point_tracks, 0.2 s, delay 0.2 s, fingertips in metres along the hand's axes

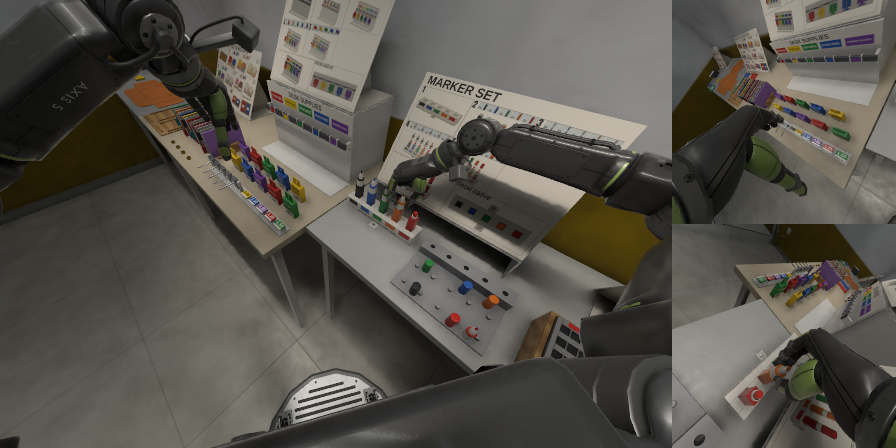R 177 -62 599, 0 66 75, -90 -32 29, 13, tips 15 32 124, 24 61 125, 6 59 125, -10 40 58, -21 39 53. L -212 -170 444, 0 66 75, 22 74 -64, 96, tips 15 12 123, 21 -106 124, 4 -106 125, -13 -107 122, -28 -104 102. Base. Camera 523, 0 -66 -75
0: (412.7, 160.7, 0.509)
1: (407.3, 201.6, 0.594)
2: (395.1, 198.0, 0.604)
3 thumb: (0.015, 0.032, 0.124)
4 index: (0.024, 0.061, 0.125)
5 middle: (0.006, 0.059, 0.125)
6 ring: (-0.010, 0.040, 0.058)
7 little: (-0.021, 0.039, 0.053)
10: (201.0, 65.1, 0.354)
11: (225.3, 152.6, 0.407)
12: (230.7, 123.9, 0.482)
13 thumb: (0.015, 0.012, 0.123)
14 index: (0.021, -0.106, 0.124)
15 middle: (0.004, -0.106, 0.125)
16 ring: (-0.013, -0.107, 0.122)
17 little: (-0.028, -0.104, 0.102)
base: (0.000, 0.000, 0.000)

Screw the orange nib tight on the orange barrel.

0: (412.4, 161.0, 0.509)
1: (403.4, 202.3, 0.593)
2: (398.4, 197.8, 0.605)
3 thumb: (0.017, 0.044, 0.120)
4 index: (0.022, 0.055, 0.123)
5 middle: (0.006, 0.052, 0.122)
6 ring: (-0.010, 0.041, 0.057)
7 little: (-0.021, 0.040, 0.052)
10: (201.2, 64.9, 0.354)
11: (225.5, 152.5, 0.407)
12: (230.8, 123.7, 0.481)
